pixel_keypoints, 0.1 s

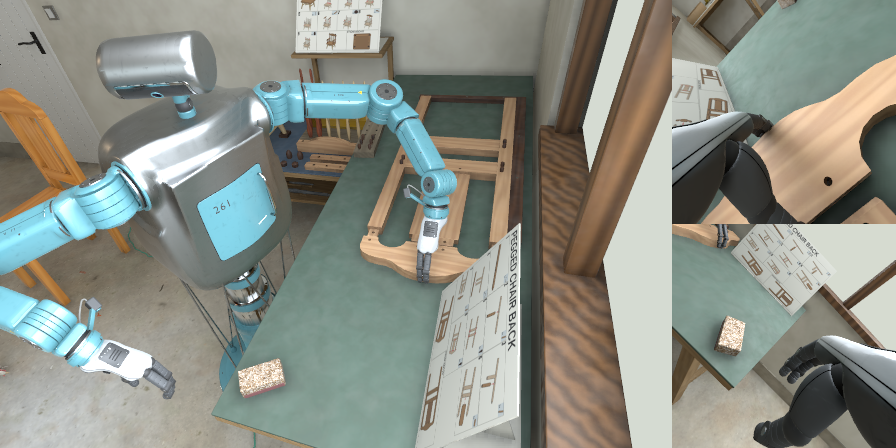R -361 315 829, 13 75 66, 96 7 -27, 64, tips 15 7 124, 21 86 125, 5 86 125. L 254 92 1178, 20 58 79, 29 -80 52, 96, tips 15 27 114, 21 -122 114, 4 -122 116. Base. Camera 896, -13 -75 -65

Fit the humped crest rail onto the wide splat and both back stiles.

R288688500297732501335744499t499500500i500500500m500501500 L590508507594519506587571507t500500500i500503502m499502501 B500500500
